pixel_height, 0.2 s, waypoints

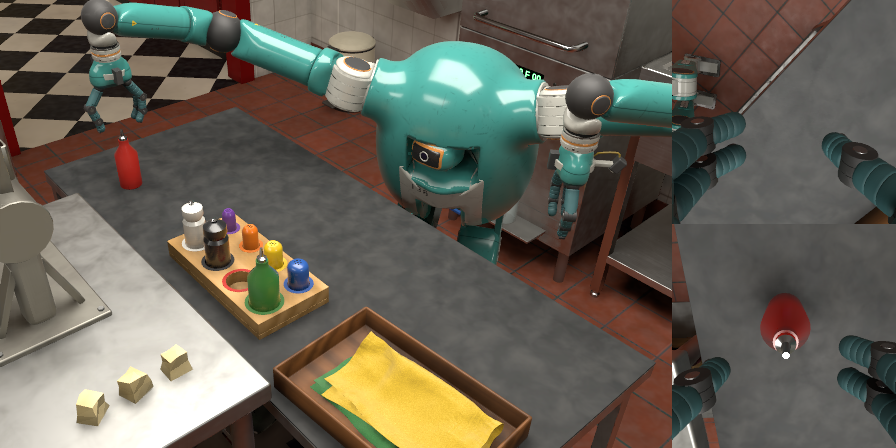R -481 732 1446, 0 100 0, 75 0 66, 70, tips 0 -44 145, 12 43 146, -12 43 146. L 401 718 1042, -1 100 -1, -16 -1 -99, 49, tips 0 34 145, 12 -33 146, -12 -33 146. Base. Camera 902, 0 57 82, 100 0 0

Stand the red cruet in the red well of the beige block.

R119127150500500500498t500500500i500499500m500499500 L560218185500500500501t500499500i500501500m500500500 B500500500
